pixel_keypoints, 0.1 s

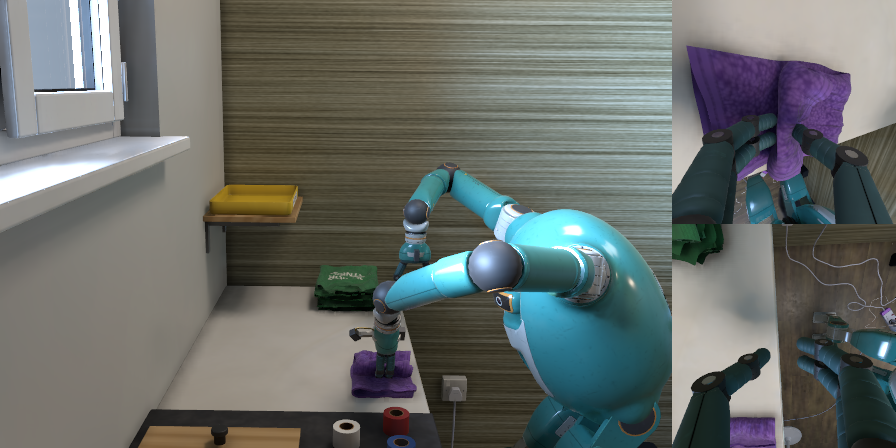R 225 195 1906, -1 98 21, 100 1 1, 29, tips 0 -24 145, 12 22 147, -12 22 147. L 111 336 1556, -2 76 65, 0 -65 76, 15, tips 0 16 145, 12 -16 147, -12 -16 146. Base. Camera 702, 1 -98 -21

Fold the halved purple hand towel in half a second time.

R577539500566598500585598500t500500500i500500500m500500500 L549659501545697504546722496t500509500i500492500m500492500 B500500500
